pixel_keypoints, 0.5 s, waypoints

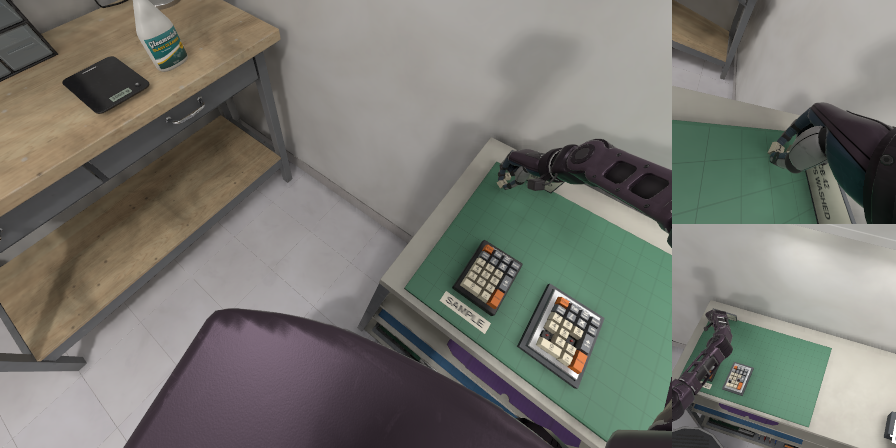R 403 -102 668, 0 46 89, -24 -86 45, 5, tips 13 27 105, 13 51 106, 5 37 57, -8 34 50, -18 34 45. Base. Camera 588, 0 -46 -89

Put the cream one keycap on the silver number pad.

R739495300694542336694530333t500506498i501493498m500500500r500500500l500500500 B500500500
